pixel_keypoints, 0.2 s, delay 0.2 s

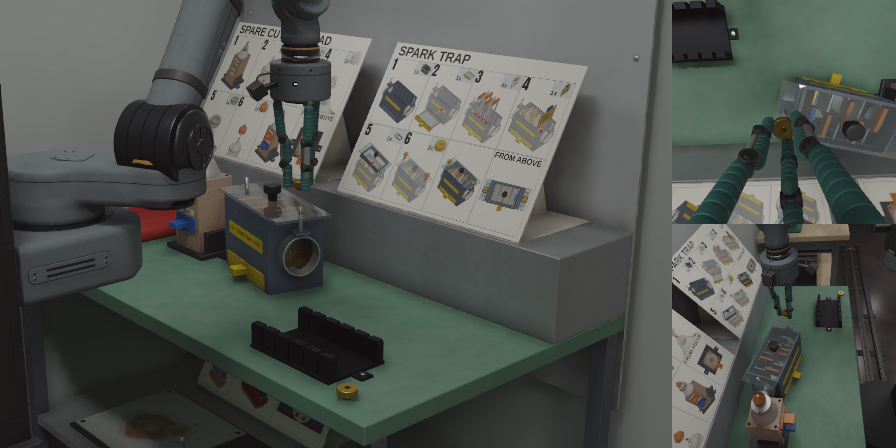R -59 -75 1716, -1 96 28, -99 -5 13, 27. Camera 625, 1 -96 -29

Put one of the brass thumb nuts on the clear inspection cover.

R464352505470457506458457504
